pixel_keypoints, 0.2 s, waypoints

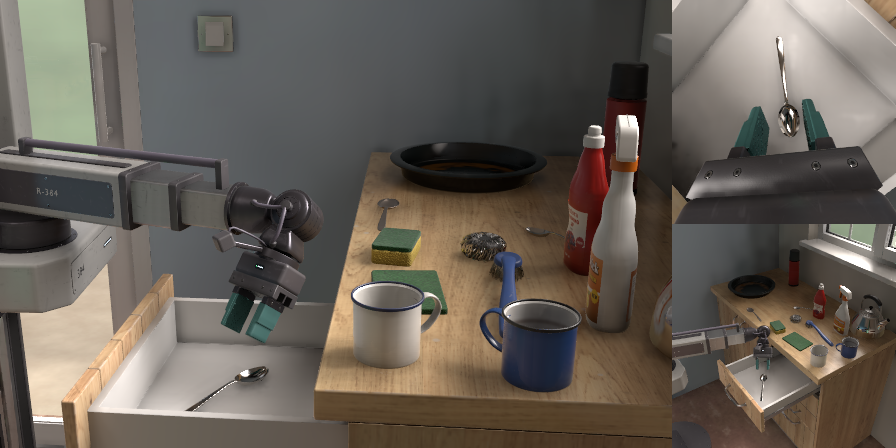R -133 151 1254, -41 89 -20, -75 -20 63, 43. Base. Camera 1382, 0 -95 -31

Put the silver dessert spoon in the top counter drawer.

R443568507
